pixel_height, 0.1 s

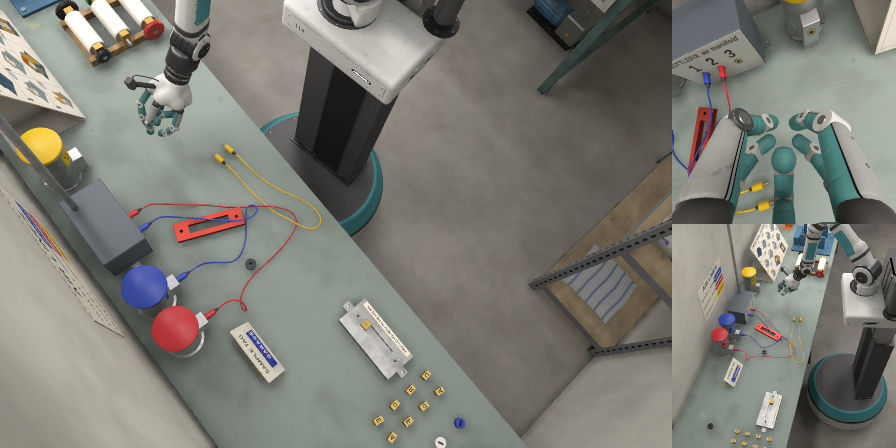R -259 1199 662, -36 84 -41, 41 54 74, 27, tips 0 -25 147, 23 -8 146, 11 15 146, 12 -17 93, -18 -6 147. Base. Camera 1323, 15 93 33, 99 -16 0

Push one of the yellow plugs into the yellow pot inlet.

R166130118506519481500t500500500i500500500m501500500r500500500l500499499
